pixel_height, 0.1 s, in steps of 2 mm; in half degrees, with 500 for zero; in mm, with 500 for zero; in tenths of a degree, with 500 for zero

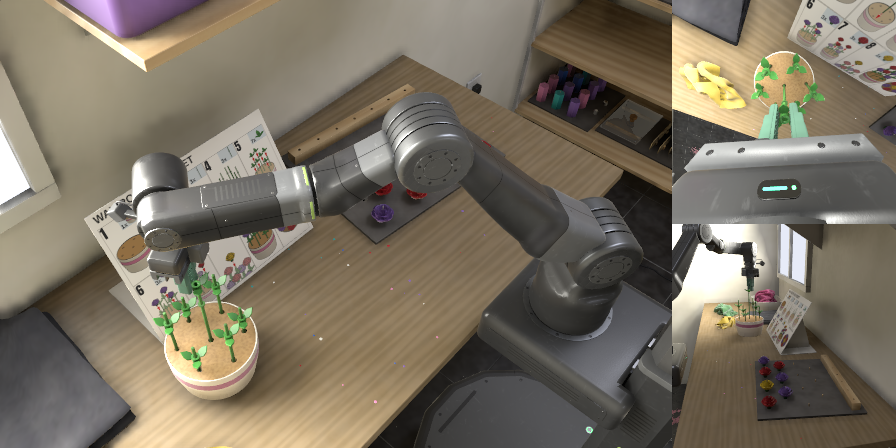R -245 894 650, 0 100 0, 21 0 98, 15. Base. Camera 1988, 0 76 65, 100 0 0

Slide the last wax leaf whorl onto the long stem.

R188285541500500500498 B500500500
